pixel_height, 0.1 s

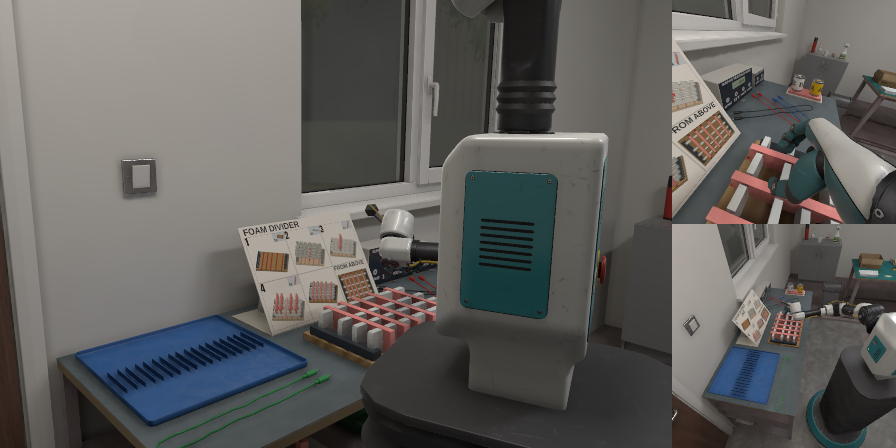R 165 410 1422, -25 88 40, 74 -9 67, 45, tips 15 17 124, 24 77 125, 6 77 125, -10 40 67, -21 39 59. Base. Camera 568, 0 19 98, 100 -1 0

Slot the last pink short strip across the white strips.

R392269168500500500499t500500500i500500500m500499500r500500500l500500500 B500500500
